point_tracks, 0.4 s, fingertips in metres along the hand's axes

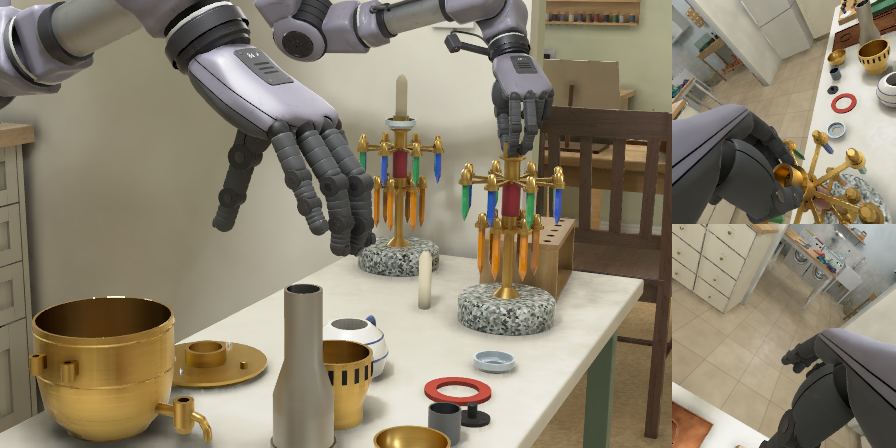R -35 1 792, -1 98 22, 88 11 -45, 96, tips 15 -12 123, 26 105 124, 5 106 125, -16 106 122, -40 102 103. L 266 -119 1581, -1 97 23, -23 -23 95, 21, tips 16 -29 124, 22 -64 125, 5 -65 124, -12 -42 57, -27 -39 52. Base. Camera 506, 1 -98 -22
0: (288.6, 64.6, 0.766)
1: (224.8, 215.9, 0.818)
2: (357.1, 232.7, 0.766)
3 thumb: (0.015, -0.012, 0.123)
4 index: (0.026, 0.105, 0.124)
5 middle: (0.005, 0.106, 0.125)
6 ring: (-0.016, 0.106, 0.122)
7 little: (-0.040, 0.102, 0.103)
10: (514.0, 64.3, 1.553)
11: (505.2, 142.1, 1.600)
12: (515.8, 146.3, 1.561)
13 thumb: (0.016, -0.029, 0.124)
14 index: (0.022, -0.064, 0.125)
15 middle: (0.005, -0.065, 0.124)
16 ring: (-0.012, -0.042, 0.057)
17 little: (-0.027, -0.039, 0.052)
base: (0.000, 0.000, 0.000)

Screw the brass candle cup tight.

0: (289.2, 63.5, 0.765)
1: (225.5, 215.2, 0.817)
2: (358.0, 231.8, 0.765)
10: (515.7, 63.6, 1.553)
11: (515.0, 142.4, 1.591)
12: (509.3, 144.7, 1.568)
14 index: (0.022, -0.063, 0.125)
15 middle: (0.005, -0.064, 0.124)
16 ring: (-0.012, -0.041, 0.057)
17 little: (-0.028, -0.039, 0.052)
